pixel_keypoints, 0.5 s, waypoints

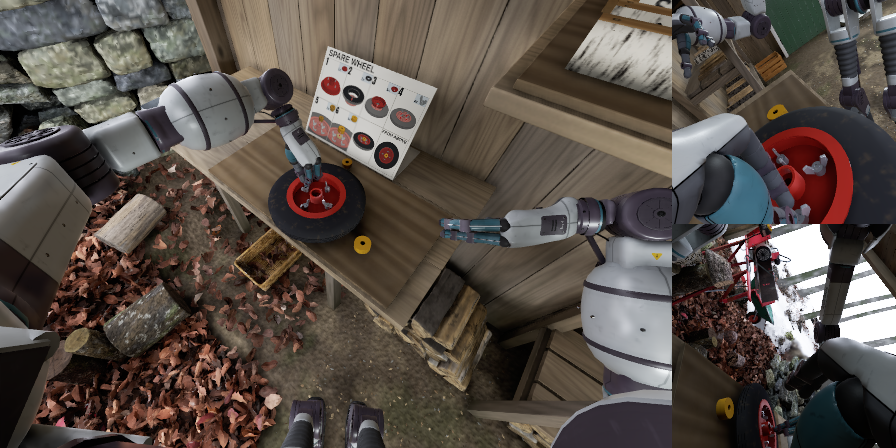R 294 4 571, -46 -8 88, -88 13 -45, 119, tips 21 -14 152, 30 128 154, 6 130 154. L -92 -134 793, -1 55 84, -74 -57 36, 0, tips 21 -48 152, 25 -67 154, 9 -54 91. Base. Head 5 56. Camera 1527, 0 -56 -83

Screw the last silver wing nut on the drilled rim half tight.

R694510500653495500611508500t500500500i500502499m500499500 L464384495465432489471430501t500503501i499495501m500499503 B500500500 E499500
